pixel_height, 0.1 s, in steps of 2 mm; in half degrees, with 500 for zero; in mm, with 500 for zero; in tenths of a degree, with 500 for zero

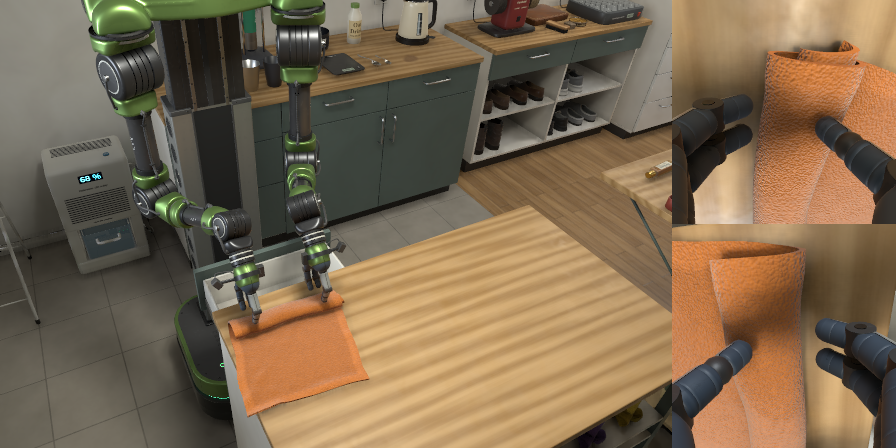R -193 1057 968, 5 99 -9, -45 10 89, 43, tips 0 -31 145, 12 30 146, -12 30 146. L -20 1056 1046, 5 99 -10, 45 -12 -89, 43, tips 0 31 145, 12 -29 147, -12 -29 147. Base. Camera 1901, 1 62 78, 100 -2 0

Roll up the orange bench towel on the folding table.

R250313416496500498501t500500500i500500500m500501500 L318292416496500498501t500500500i500500500m500500500 B500500500
